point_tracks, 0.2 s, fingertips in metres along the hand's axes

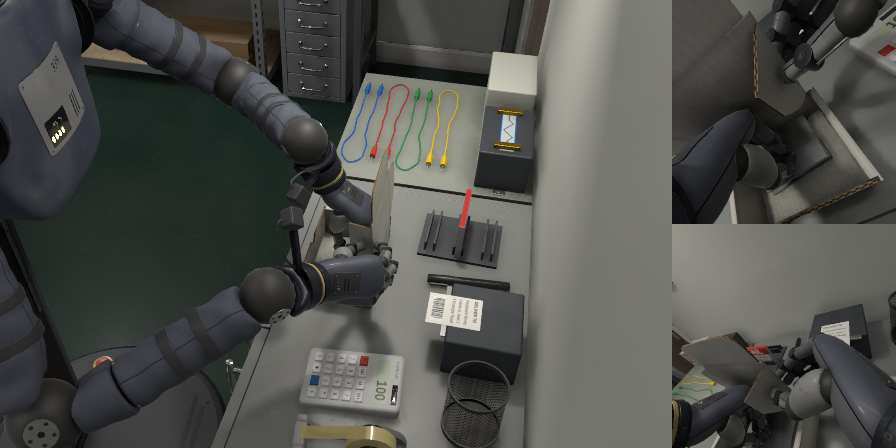R 52 39 1081, 19 -28 94, 98 14 -16, 12, tips 15 31 123, 21 58 125, 4 58 126, -12 57 121, -28 56 109. L 22 51 1205, -14 74 65, -97 -24 7, 0, tips 13 -38 124, 21 -47 124, 4 -48 124, -13 -50 122, -28 -53 109. Camera 883, 0 -74 -67
0: (356.0, 276.1, 0.968)
1: (358.9, 246.7, 1.083)
2: (379.2, 249.8, 1.078)
3 thumb: (0.015, 0.031, 0.123)
4 index: (0.021, 0.058, 0.125)
5 middle: (0.004, 0.058, 0.126)
6 ring: (-0.012, 0.057, 0.121)
7 little: (-0.028, 0.056, 0.109)
10: (359.2, 198.7, 1.126)
11: (342.3, 251.3, 1.205)
12: (353.7, 254.2, 1.204)
13 thumb: (0.013, -0.038, 0.124)
14 index: (0.021, -0.047, 0.124)
15 middle: (0.004, -0.048, 0.124)
16 ring: (-0.013, -0.050, 0.122)
17 little: (-0.028, -0.053, 0.109)

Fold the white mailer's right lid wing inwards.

0: (354.4, 287.7, 0.947)
1: (350.2, 255.4, 1.064)
2: (385.5, 260.9, 1.055)
3 thumb: (0.015, 0.020, 0.124)
4 index: (0.021, 0.073, 0.125)
5 middle: (0.004, 0.074, 0.125)
6 ring: (-0.012, 0.067, 0.121)
7 little: (-0.028, 0.072, 0.109)
10: (359.4, 201.0, 1.130)
11: (341.9, 253.0, 1.209)
12: (353.2, 256.0, 1.208)
13 thumb: (0.014, -0.041, 0.123)
14 index: (0.022, -0.051, 0.125)
15 middle: (0.004, -0.049, 0.125)
17 little: (-0.028, -0.054, 0.109)
